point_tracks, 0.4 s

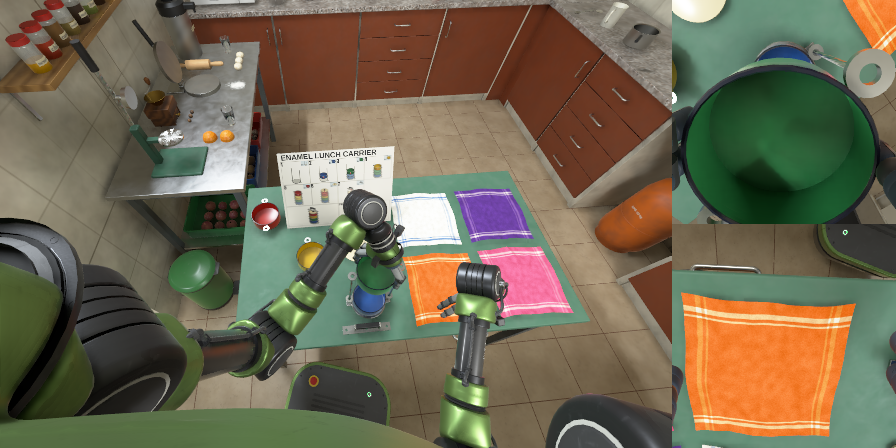R 370 226 790, 0 54 84, -97 19 -12, 126, tips 0 -75 146, 12 74 147, -12 74 147. L 113 126 752, 0 53 85, 76 56 -35, 102, tips 0 59 146, 12 -59 147, -12 -61 147. Base. Camera 1792, 0 -53 -85
0: (485.7, 288.9, 0.689)
1: (489.8, 297.5, 0.799)
2: (442.2, 309.2, 0.781)
3: (0.000, -0.075, 0.146)
4: (0.012, 0.074, 0.147)
5: (-0.012, 0.074, 0.147)
10: (383.7, 249.9, 0.650)
11: (395.9, 284.3, 0.731)
12: (359.2, 256.4, 0.773)
13: (0.000, 0.059, 0.146)
14: (0.012, -0.059, 0.147)
15: (-0.012, -0.061, 0.147)
base: (0.000, 0.000, 0.000)

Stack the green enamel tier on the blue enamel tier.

0: (485.6, 288.9, 0.689)
1: (489.8, 297.5, 0.799)
2: (442.2, 309.2, 0.781)
10: (383.5, 254.7, 0.673)
11: (391.8, 287.5, 0.754)
12: (363.2, 260.4, 0.796)
13: (0.000, 0.034, 0.146)
14: (0.012, -0.039, 0.148)
15: (-0.012, -0.037, 0.148)
